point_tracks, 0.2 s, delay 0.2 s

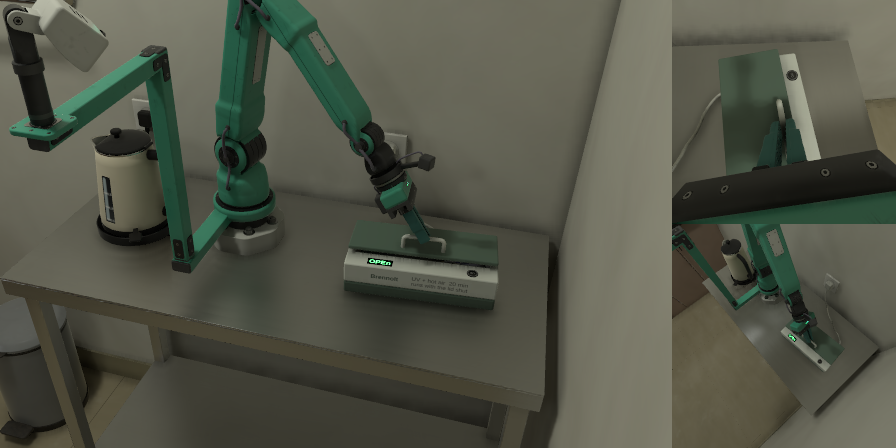R 171 22 1274, 51 83 24, -19 38 -91, 8. Camera 852, 1 -83 -56
0: (392.0, 182.7, 1.245)
1: (422.6, 231.3, 1.286)
2: (421.7, 236.9, 1.261)

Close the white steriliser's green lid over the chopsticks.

0: (392.0, 185.0, 1.247)
1: (422.3, 233.7, 1.288)
2: (421.5, 239.0, 1.264)
